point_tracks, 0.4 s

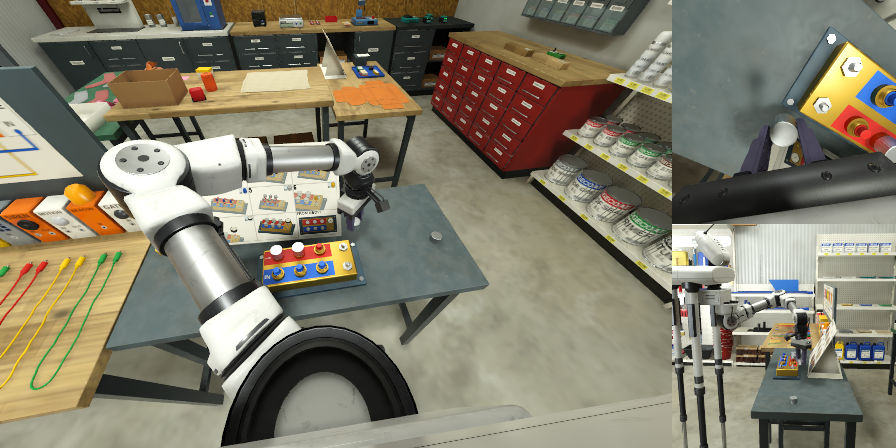R 55 -5 659, 1 64 77, -59 62 -51, 33. Base. Head -7 50. Camera 607, 0 -65 -76
0: (356.3, 190.7, 0.566)
1: (358.4, 215.7, 0.672)
2: (348.5, 226.9, 0.645)
base: (0.000, 0.000, 0.000)
head: (-0.123, 0.866)

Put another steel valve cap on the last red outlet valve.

0: (325.2, 200.7, 0.527)
1: (327.2, 226.1, 0.632)
2: (326.0, 238.2, 0.605)
